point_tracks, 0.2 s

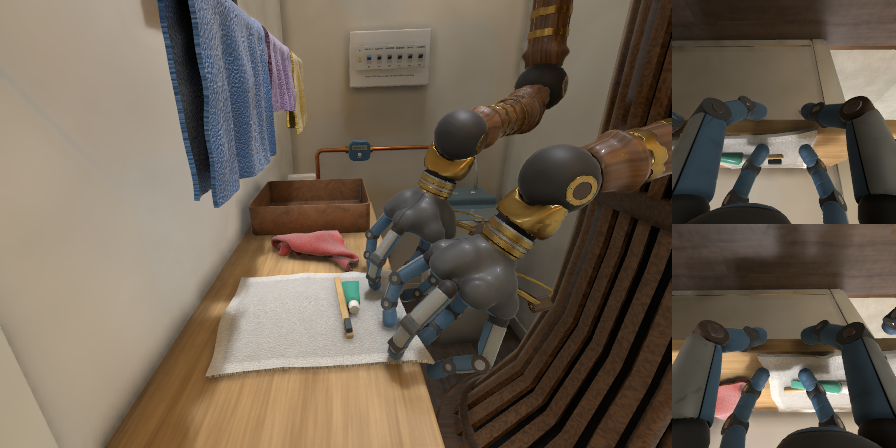R 106 102 645, -34 87 35, -68 3 -74, 68, tips 0 -43 179, 43 0 179, -1 45 179, -44 0 179. L 113 170 489, -52 79 32, 59 61 -53, 68, tips 0 44 179, 43 0 179, 0 -44 179, -45 0 179. Base. Camera 1202, -3 -93 -36
0: (417.0, 221.7, 0.603)
1: (402.6, 273.4, 0.678)
2: (376.8, 280.2, 0.613)
3: (0.000, -0.043, 0.179)
4: (0.043, 0.000, 0.179)
5: (-0.001, 0.045, 0.179)
6: (-0.044, 0.000, 0.179)
10: (467.1, 279.5, 0.450)
11: (436.0, 365.6, 0.466)
12: (392.5, 317.1, 0.512)
13: (0.000, 0.044, 0.179)
14: (0.043, 0.000, 0.179)
15: (0.000, -0.044, 0.179)
16: (-0.045, 0.000, 0.179)
base: (0.000, 0.000, 0.000)

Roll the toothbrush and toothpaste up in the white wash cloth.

0: (428.5, 227.9, 0.607)
1: (404.7, 277.5, 0.680)
2: (381.8, 281.0, 0.613)
3: (0.000, -0.044, 0.179)
5: (0.002, 0.043, 0.179)
6: (-0.043, 0.000, 0.179)
10: (473.5, 284.5, 0.452)
11: (437.0, 368.5, 0.466)
12: (395.6, 319.0, 0.511)
15: (0.001, -0.042, 0.178)
16: (-0.043, 0.002, 0.179)
